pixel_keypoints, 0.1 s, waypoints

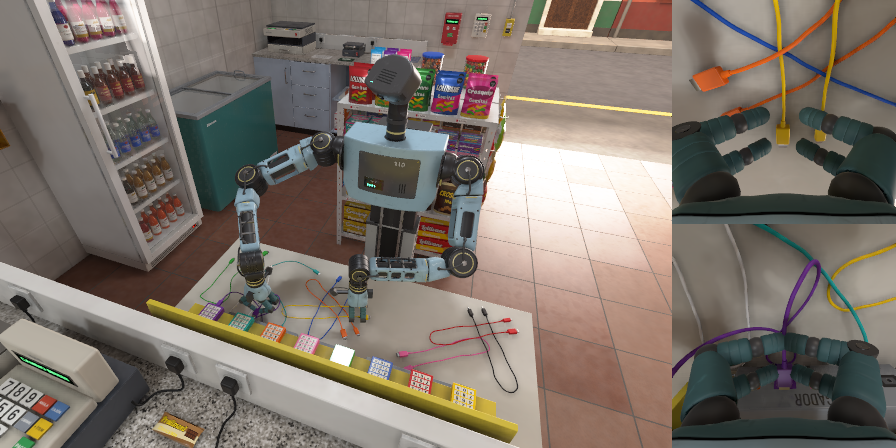R -256 292 1223, 0 80 60, 93 22 -29, 0, tips 19 -4 106, 19 5 106, -19 13 107, -19 -13 107. L 71 312 1233, 0 80 61, 3 -60 80, 25, tips 19 21 109, 19 -20 109, -19 -20 109, -19 20 109. Base. Camera 1013, 0 -80 -61

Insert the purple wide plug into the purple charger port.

R420595508421629508428633506t500513488i500481480m500478479r500521479 L521598500519627497520639503i500500500m500500500r500500500 B500500500
